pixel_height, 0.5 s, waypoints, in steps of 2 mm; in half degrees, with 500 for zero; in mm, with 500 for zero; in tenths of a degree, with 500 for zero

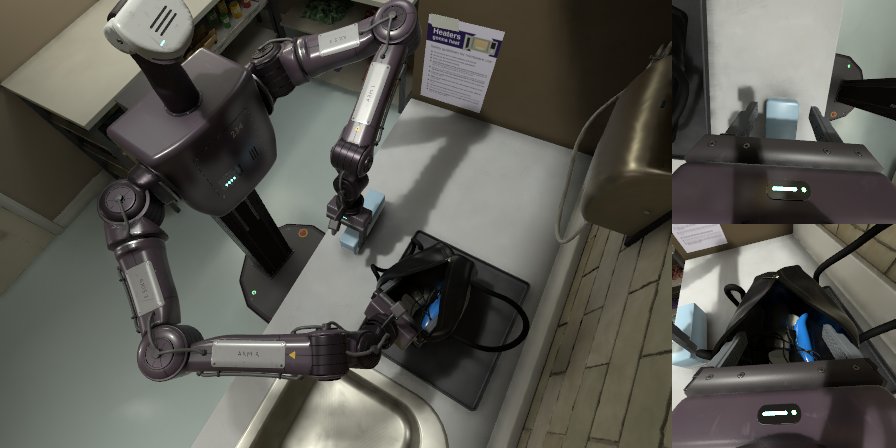R 80 843 219, 60 55 58, 69 0 -72, 110. L -81 929 425, -13 97 -23, -86 0 51, 74. Base. Camera 1907, -11 89 45, 99 12 0

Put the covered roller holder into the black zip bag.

R415299532500500500501 L349241471500500500500 B500500500
